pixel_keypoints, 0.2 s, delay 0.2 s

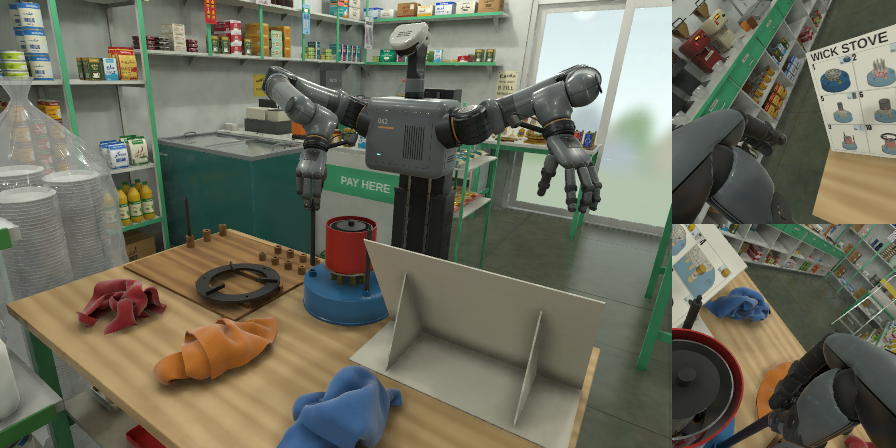R -53 -51 1078, -4 96 29, -20 28 -94, 0, tips 17 38 123, 24 52 124, 6 57 124, -14 43 56. L 484 -57 935, -2 94 33, -18 -33 93, 96, tips 17 13 122, 29 -106 123, 6 -107 125, -18 -107 121. Camera 579, 2 -94 -33

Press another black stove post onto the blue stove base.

R479406505479476502477478508t501514495i500494498m500491496r500500500 L731377500
